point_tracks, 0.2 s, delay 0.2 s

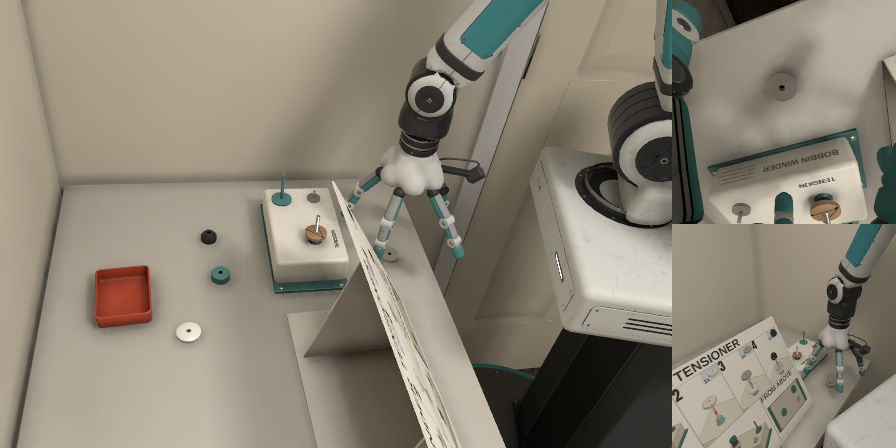R 106 -7 1059, -12 74 66, -88 23 -42, 158, tips 0 -90 147, 112 -36 129, 52 72 147, -53 72 147, -109 -36 133. Base. Camera 1550, 12 -74 -66
0: (413.0, 161.1, 0.980)
1: (441.2, 207.3, 1.097)
2: (352.1, 231.6, 1.022)
3: (0.000, -0.090, 0.147)
4: (0.112, -0.036, 0.129)
5: (0.052, 0.072, 0.147)
6: (-0.053, 0.072, 0.147)
7: (-0.109, -0.036, 0.133)
base: (0.000, 0.000, 0.000)

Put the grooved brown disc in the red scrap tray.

0: (410.2, 145.7, 0.958)
1: (431.9, 194.3, 1.073)
2: (356.2, 218.6, 1.002)
3: (0.000, -0.075, 0.147)
5: (0.043, 0.059, 0.147)
6: (-0.043, 0.060, 0.147)
7: (-0.113, -0.037, 0.128)
